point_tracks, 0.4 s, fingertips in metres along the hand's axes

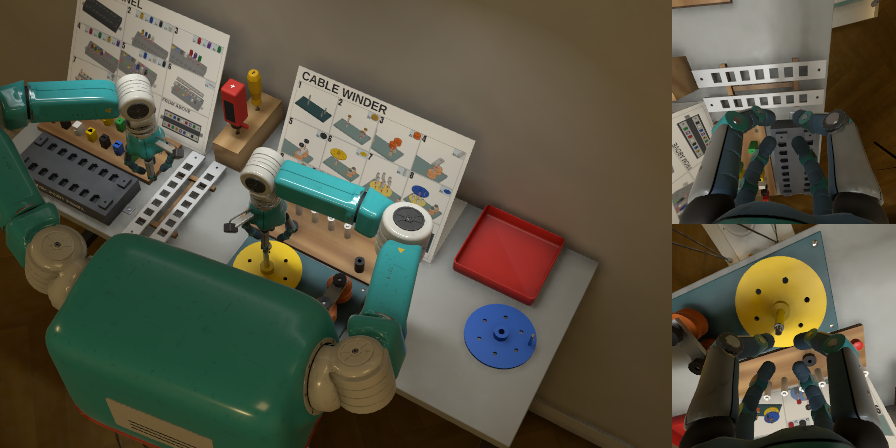R -137 24 1859, 0 57 82, 10 -81 57, 31, tips 0 -22 122, 22 0 122, 0 22 122, -22 0 122. L -385 -117 1893, -1 58 82, 18 80 -57, 28, tips 0 21 123, 21 0 123, 0 -21 123, -21 0 123. Base. Camera 1675, 1 -57 -82
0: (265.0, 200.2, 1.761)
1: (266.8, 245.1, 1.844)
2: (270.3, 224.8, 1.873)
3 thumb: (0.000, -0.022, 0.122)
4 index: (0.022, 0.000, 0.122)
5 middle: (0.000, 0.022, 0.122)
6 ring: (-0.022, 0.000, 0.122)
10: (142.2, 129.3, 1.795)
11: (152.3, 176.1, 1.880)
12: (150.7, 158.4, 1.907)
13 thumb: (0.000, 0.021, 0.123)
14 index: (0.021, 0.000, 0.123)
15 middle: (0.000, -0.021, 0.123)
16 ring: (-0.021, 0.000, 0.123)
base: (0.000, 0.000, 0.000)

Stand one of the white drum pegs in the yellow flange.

0: (295.0, 176.7, 1.825)
1: (296.2, 219.9, 1.910)
2: (297.4, 203.5, 1.935)
3 thumb: (0.000, -0.018, 0.121)
4 index: (0.016, 0.000, 0.121)
5 middle: (0.000, 0.016, 0.121)
6 ring: (-0.016, 0.000, 0.121)
10: (142.3, 129.3, 1.795)
11: (152.4, 176.2, 1.880)
12: (150.8, 158.5, 1.907)
13 thumb: (0.000, 0.020, 0.123)
